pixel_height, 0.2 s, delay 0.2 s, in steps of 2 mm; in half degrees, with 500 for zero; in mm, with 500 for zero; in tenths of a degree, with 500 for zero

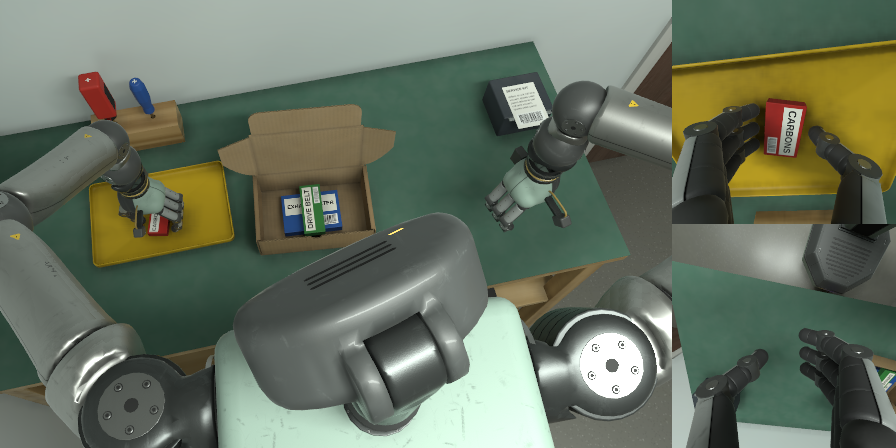R 331 980 473, -1 100 0, -89 -1 -46, 36, tips 0 -28 145, 23 26 147, 0 26 147, -23 26 147. L -385 1162 538, 3 100 0, -100 3 -4, 57, tips 0 38 145, 23 -36 147, 0 -36 147, -23 -36 147. Base. Camera 2004, 0 91 41, 100 0 0

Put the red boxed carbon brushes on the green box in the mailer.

R514207512500500500501t500500500i500500500m500500500r500500500 L157217421500500499478t500488500i500513500m500513500r500513500 B500500500
